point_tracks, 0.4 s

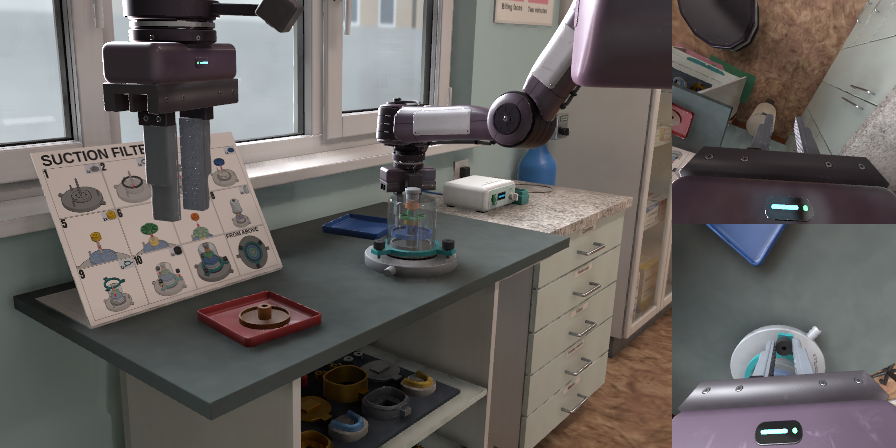R 152 -4 1489, -1 97 25, 96 -6 26, 23. L -123 -19 546, -1 97 25, -37 23 -90, 30. Base. Camera 438, 1 -97 -25
0: (407.3, 166.6, 1.459)
1: (395.9, 221.9, 1.483)
2: (414.6, 220.8, 1.494)
10: (172.8, 42.9, 0.516)
11: (161.7, 205.4, 0.523)
12: (197.9, 192.8, 0.569)
base: (0.000, 0.000, 0.000)

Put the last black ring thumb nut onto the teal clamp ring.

0: (407.0, 166.9, 1.459)
1: (392.4, 222.4, 1.481)
2: (417.6, 220.9, 1.496)
10: (172.4, 43.0, 0.516)
11: (161.3, 205.5, 0.523)
12: (197.5, 193.0, 0.569)
